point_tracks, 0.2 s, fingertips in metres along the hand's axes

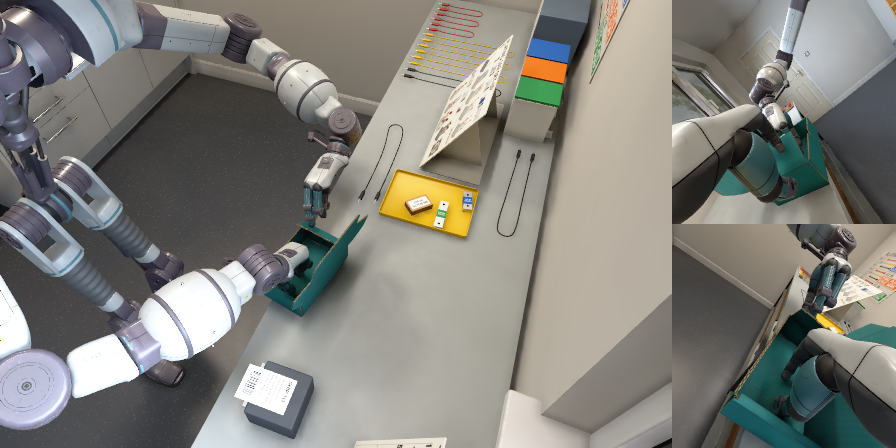R -105 145 1251, 8 62 78, 49 -70 51, 16, tips 19 33 153, 23 83 155, 9 54 93. L -50 -21 1287, -5 92 38, 38 -34 86, 30, tips 21 -23 153, 22 -92 155, 9 -54 93. Base. Camera 1878, -1 -61 -79
0: (287.4, 252.0, 1.158)
1: (291.0, 283.6, 1.242)
2: (298.4, 273.2, 1.261)
3 thumb: (0.019, 0.033, 0.153)
4 index: (0.023, 0.083, 0.155)
5 middle: (0.009, 0.054, 0.093)
10: (318.1, 172.0, 1.241)
11: (320.2, 212.1, 1.308)
12: (312.6, 218.0, 1.265)
13 thumb: (0.021, -0.023, 0.153)
14 index: (0.022, -0.092, 0.155)
15 middle: (0.009, -0.054, 0.093)
base: (0.000, 0.000, 0.000)

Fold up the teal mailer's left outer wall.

0: (286.6, 256.4, 1.168)
1: (289.9, 287.3, 1.253)
2: (298.1, 275.4, 1.273)
3 thumb: (0.027, 0.028, 0.154)
4 index: (0.023, 0.084, 0.155)
5 middle: (0.009, 0.055, 0.092)
10: (315.6, 183.4, 1.246)
11: (317.4, 222.9, 1.313)
12: (309.8, 229.2, 1.269)
14 index: (0.020, -0.093, 0.155)
